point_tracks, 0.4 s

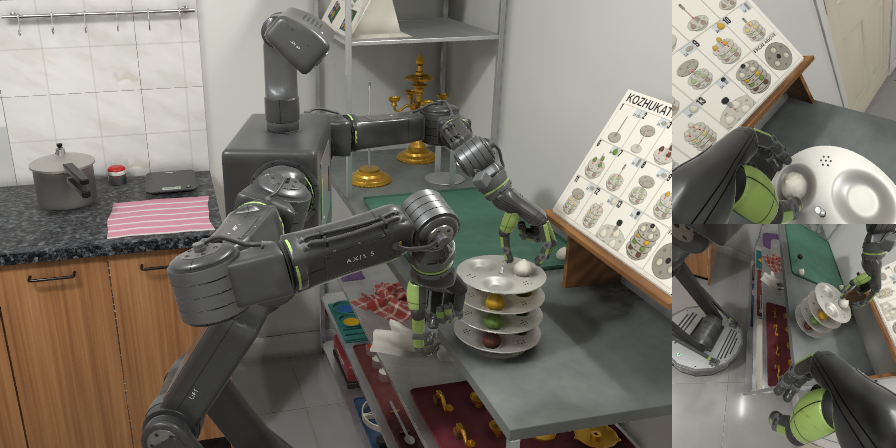R 128 172 1119, -7 98 17, 34 -13 93, 18, tips 15 31 124, 23 63 126, 6 63 125, -10 40 66, -21 39 60. L 369 66 1471, 1 97 25, -97 -5 22, 39, tips 15 -20 124, 24 -74 125, 6 -74 125, -10 -39 65, -22 -39 59. Base. Camera 800, -1 -93 -37
0: (428.5, 259.5, 1.099)
1: (417.9, 341.5, 1.102)
2: (423.7, 334.5, 1.137)
3: (0.015, 0.031, 0.124)
4: (0.023, 0.063, 0.126)
5: (0.006, 0.063, 0.125)
6: (-0.010, 0.040, 0.066)
7: (-0.021, 0.039, 0.060)
10: (526.8, 196.9, 1.440)
11: (507.9, 255.7, 1.477)
12: (539.0, 257.5, 1.464)
13: (0.015, -0.020, 0.124)
14: (0.024, -0.074, 0.125)
15: (0.006, -0.074, 0.125)
16: (-0.010, -0.039, 0.065)
17: (-0.022, -0.039, 0.059)
base: (0.000, 0.000, 0.000)

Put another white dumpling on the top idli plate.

0: (428.4, 259.6, 1.099)
1: (417.9, 341.6, 1.102)
2: (423.7, 334.6, 1.136)
3: (0.015, 0.032, 0.124)
6: (-0.010, 0.041, 0.066)
10: (516.1, 176.0, 1.469)
11: (496.3, 234.7, 1.504)
12: (530.6, 234.9, 1.498)
13: (0.015, -0.016, 0.124)
14: (0.024, -0.079, 0.125)
15: (0.007, -0.078, 0.125)
16: (-0.010, -0.040, 0.066)
17: (-0.022, -0.040, 0.059)
